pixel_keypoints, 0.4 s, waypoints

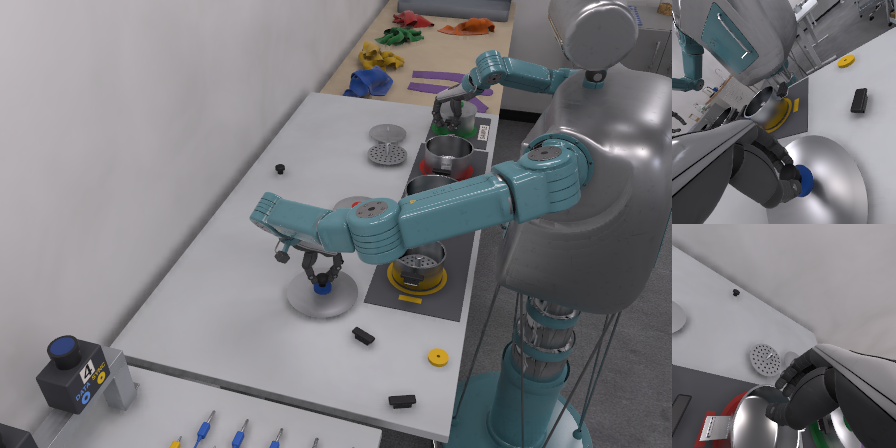R 315 -284 1667, 0 80 60, -71 -42 57, 22, tips 15 28 125, 21 66 125, 4 65 125. L -30 121 1324, 0 80 60, -95 20 -26, 20, tips 15 -28 124, 21 -63 125, 4 -64 126. Base. Camera 1796, 0 -80 -60

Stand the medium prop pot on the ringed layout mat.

R613292500613354502603349499t500500500i500500500m500500500 L485517501476582499495575501t500502500i500498500m500498500 B500500500
